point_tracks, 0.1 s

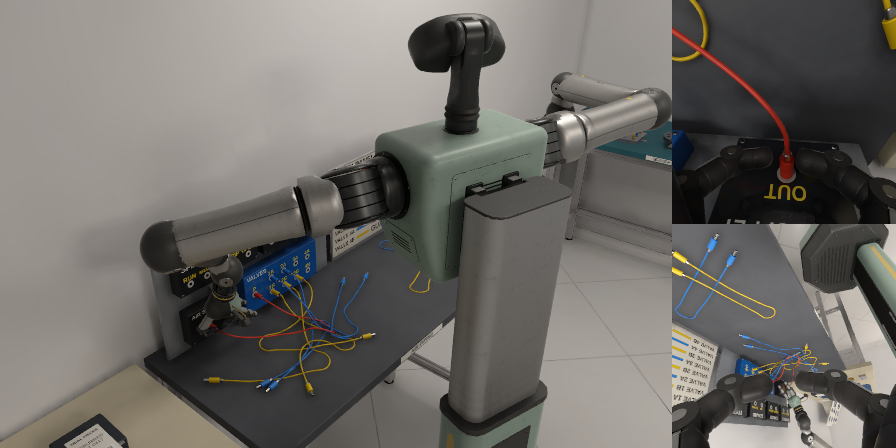R 517 -122 1778, -51 84 19, 39 43 -82, 16, tips 0 -18 129, 23 101 130, 0 16 131, -23 102 129. L -309 276 1610, -21 70 68, -69 38 -61, 17, tips 0 18 129, 23 -103 129, 0 -16 130, -23 -103 129. Base. Camera 1077, -2 -88 -47
0: (536.4, 145.6, 1.755)
1: (508.9, 178.9, 1.793)
2: (516.7, 183.5, 1.763)
3: (0.000, -0.018, 0.129)
4: (0.023, 0.101, 0.130)
5: (0.000, 0.016, 0.131)
6: (-0.023, 0.102, 0.129)
10: (221.7, 299.5, 1.529)
11: (212.0, 331.1, 1.599)
12: (223.4, 324.3, 1.622)
13: (0.000, 0.018, 0.129)
14: (0.023, -0.103, 0.129)
15: (0.000, -0.016, 0.130)
16: (-0.023, -0.103, 0.129)
base: (0.000, 0.000, 0.000)

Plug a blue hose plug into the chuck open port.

0: (536.5, 145.6, 1.754)
1: (508.9, 178.9, 1.792)
2: (516.8, 183.5, 1.763)
4: (0.023, 0.103, 0.129)
6: (-0.023, 0.102, 0.130)
10: (229.0, 291.7, 1.512)
11: (219.1, 323.6, 1.583)
12: (230.7, 317.0, 1.605)
15: (0.000, -0.017, 0.131)
16: (-0.023, -0.102, 0.130)
